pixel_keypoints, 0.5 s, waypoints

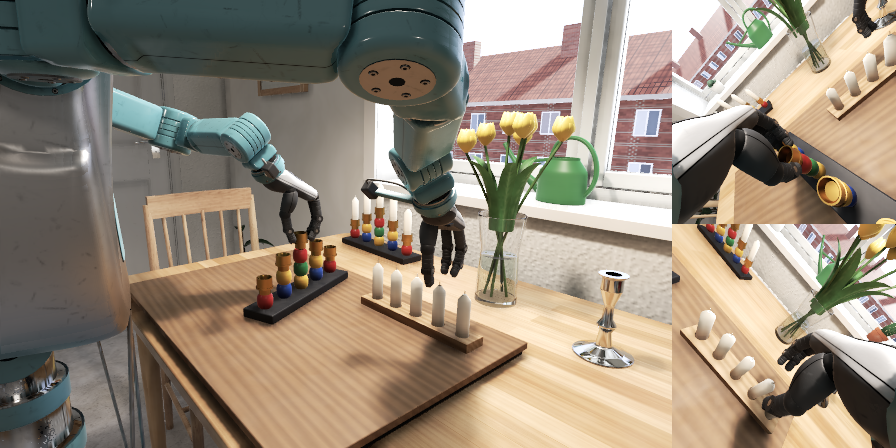R 174 82 727, 0 97 23, 67 -17 72, 52, tips 15 13 124, 24 80 125, 6 80 125. L -71 22 878, 0 97 23, -78 15 -61, 25, tips 16 -26 124, 24 -67 125, 7 -65 125. Base. Camera 374, 0 -97 -23

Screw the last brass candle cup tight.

R606466500592579502611564497t500500500i500500500m500501500 L463428501458515520470516480t500474492i498510497m499513495 B500500500
